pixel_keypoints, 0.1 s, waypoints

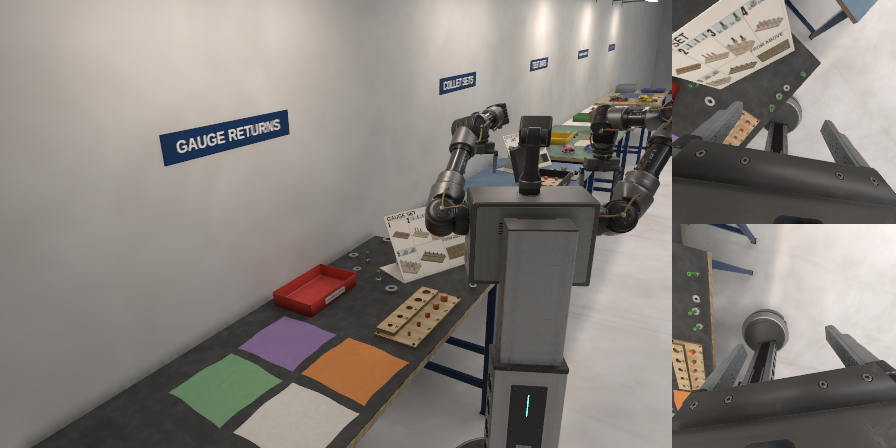R 984 -132 1845, 5 94 34, 99 1 -17, 110. L 596 -224 2047, 5 94 34, 99 1 -17, 110. Base. Camera 985, -5 -94 -34

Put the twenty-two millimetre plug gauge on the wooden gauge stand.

R763400501 L637374504 B501500500
